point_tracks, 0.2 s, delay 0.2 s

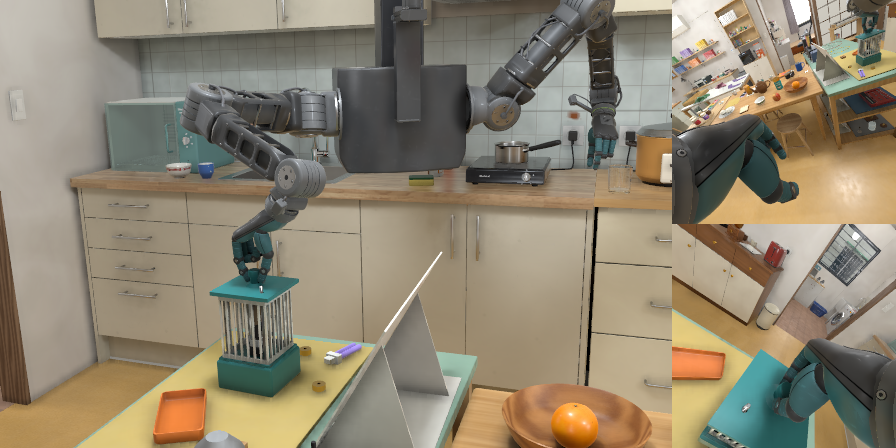R -160 101 1374, 3 97 24, -91 -7 41, 6, tips 15 31 124, 16 61 125, 7 43 69, -10 40 61. L 712 -168 1945, -14 96 24, 6 -23 97, 23, tips 15 -20 124, 15 -73 125, 7 -43 74, -10 -40 66. Base. Camera 644, -3 -97 -23
0: (249.2, 215.0, 1.345)
1: (258.8, 275.3, 1.368)
2: (247.4, 274.0, 1.379)
3: (0.015, 0.031, 0.124)
4: (0.016, 0.061, 0.125)
5: (0.007, 0.043, 0.069)
6: (-0.010, 0.040, 0.061)
10: (602.3, 119.2, 1.917)
11: (590.0, 161.3, 1.966)
12: (594.5, 163.5, 1.924)
13: (0.015, -0.020, 0.124)
14: (0.015, -0.073, 0.125)
15: (0.007, -0.043, 0.074)
16: (-0.010, -0.040, 0.066)
base: (0.000, 0.000, 0.000)

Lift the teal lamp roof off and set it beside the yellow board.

0: (244.4, 196.7, 1.339)
1: (253.0, 257.4, 1.365)
2: (243.8, 256.7, 1.372)
3: (0.016, 0.042, 0.121)
4: (0.017, 0.050, 0.122)
5: (0.007, 0.043, 0.064)
6: (-0.010, 0.041, 0.057)
10: (602.3, 119.2, 1.916)
11: (590.0, 161.3, 1.966)
12: (594.6, 163.5, 1.924)
15: (0.007, -0.043, 0.073)
